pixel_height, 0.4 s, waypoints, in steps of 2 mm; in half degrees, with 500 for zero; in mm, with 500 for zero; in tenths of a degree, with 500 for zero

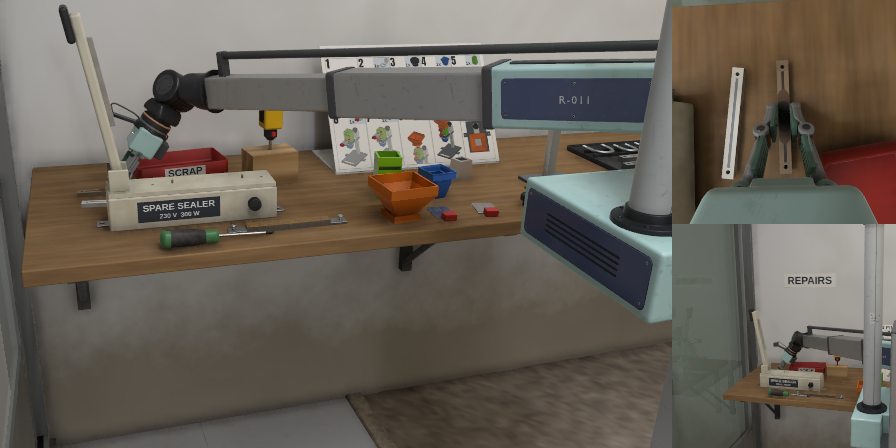R -434 515 1465, -54 82 -18, -32 0 95, 15. Base. Camera 1296, 1 37 93, 100 -3 0

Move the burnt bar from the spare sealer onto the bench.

R115183391500500500519 B500500500
